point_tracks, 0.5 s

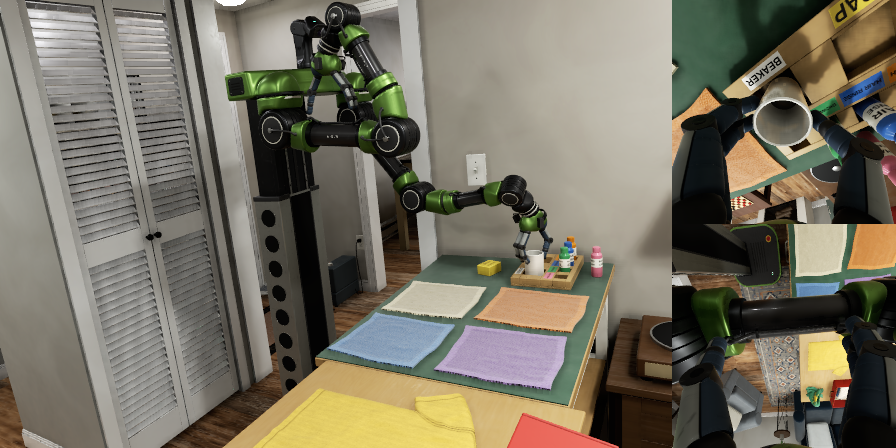R -15 -329 1456, 12 97 22, 84 2 -54, 126, tips 0 -75 146, 12 74 147, -12 74 147. L 632 103 1657, 11 97 21, 95 -16 27, 52, tips 0 35 145, 12 -34 147, -12 -34 147. Base. Camera 1437, -12 -97 -22
0: (324.6, 61.4, 1.430)
1: (308.6, 108.4, 1.496)
2: (352.1, 103.0, 1.416)
3: (0.000, -0.075, 0.146)
4: (0.012, 0.074, 0.147)
5: (-0.012, 0.074, 0.147)
10: (532.1, 218.8, 1.632)
11: (542.6, 253.4, 1.667)
12: (523.6, 257.5, 1.647)
13: (0.000, 0.035, 0.145)
14: (0.012, -0.034, 0.147)
15: (-0.012, -0.034, 0.147)
base: (0.000, 0.000, 0.000)

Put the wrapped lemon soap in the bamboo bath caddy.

0: (324.7, 61.4, 1.430)
1: (308.7, 108.3, 1.496)
2: (352.1, 103.0, 1.416)
10: (532.1, 219.3, 1.632)
11: (544.7, 253.4, 1.669)
12: (521.3, 258.4, 1.645)
13: (0.000, 0.043, 0.145)
14: (0.012, -0.043, 0.147)
15: (-0.012, -0.042, 0.147)
